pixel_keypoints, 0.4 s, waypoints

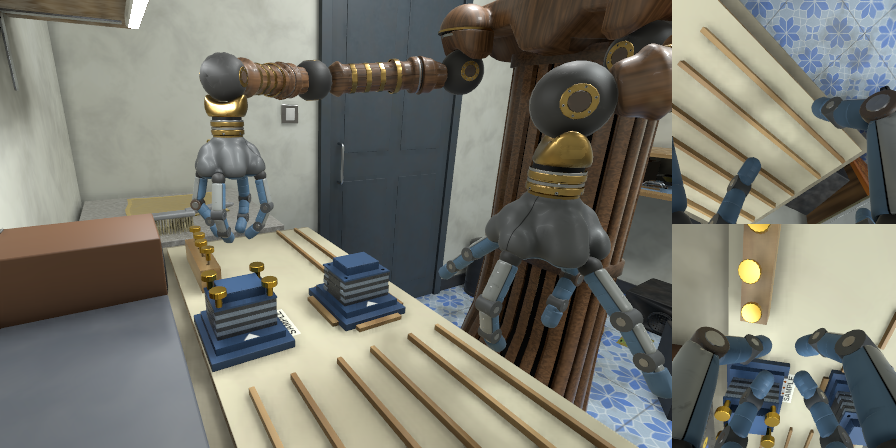R -201 10 752, -1 96 28, 99 4 -10, 43, tips 0 -32 179, 31 0 179, 0 30 179, -31 0 179. L 250 135 500, -2 95 31, 87 -13 47, 88, tips 0 54 179, 146 0 158, 0 -54 179, -146 0 157. Camera 391, 2 -95 -31

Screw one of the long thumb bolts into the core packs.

R365420522359507523381510515t500506498i490500496m500490496r509500496 L704524500711636498661667502t500501500i501500500m500500500r500500501
